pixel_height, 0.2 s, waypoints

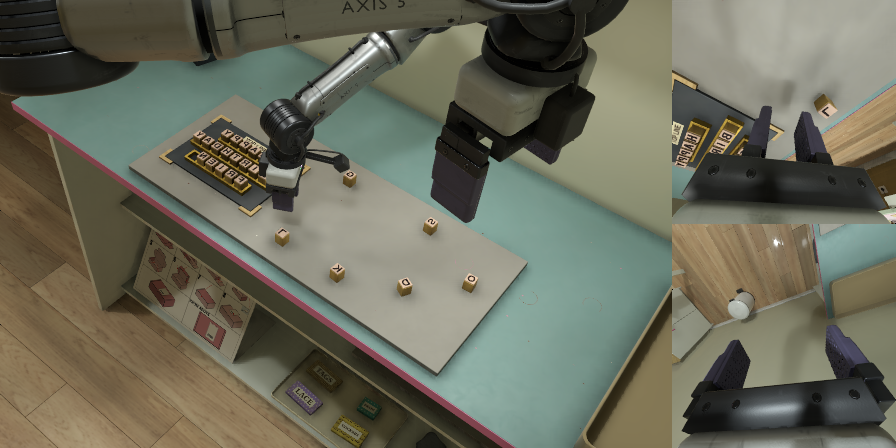R 152 394 430, 0 100 0, 74 0 67, 94. L -35 1007 989, 0 100 0, -19 0 -98, 31. Base. Camera 1082, 4 74 68, 100 -6 0

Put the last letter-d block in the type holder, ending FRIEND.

R498166689 L312212076500480500500
